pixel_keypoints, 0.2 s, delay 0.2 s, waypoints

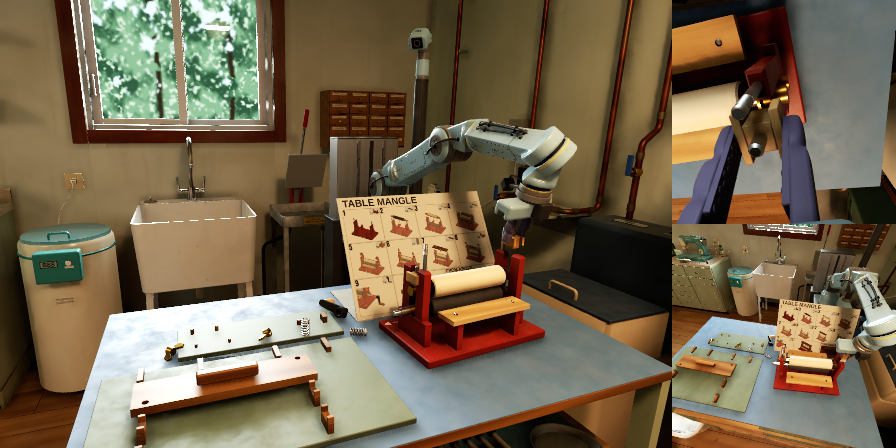R 406 25 952, -11 88 46, 91 -10 41, 29. Base. Camera 454, 1 -97 -23

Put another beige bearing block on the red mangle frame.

R698441500676516506683515494 B500499500
